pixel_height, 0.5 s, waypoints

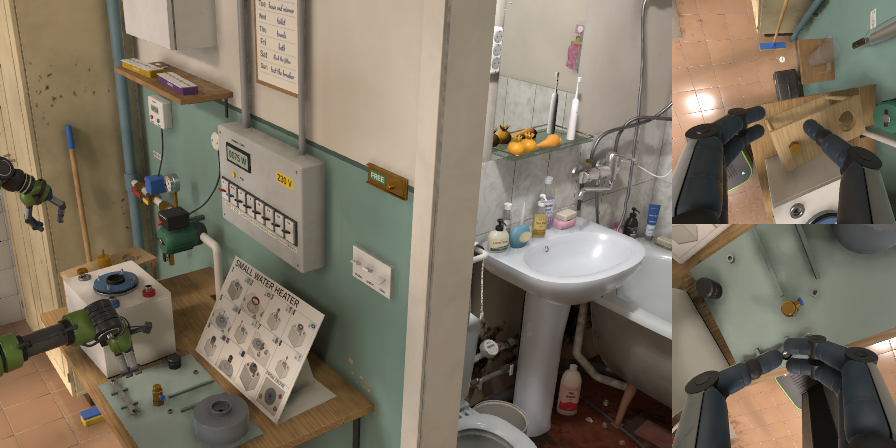R -497 1084 1570, 21 96 18, 28 12 -95, 2, tips 0 -10 129, 12 9 131, -12 9 131. L -867 911 2089, 11 94 33, 91 -22 35, 42, tips 0 30 146, 12 -28 146, -12 -29 147. Base. Camera 1207, 0 40 92, 100 -1 0

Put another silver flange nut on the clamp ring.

R114298245492474497499t500501500i500499499m500499499 L049221297500500500501t500500499i500500500m500500500 B500500500
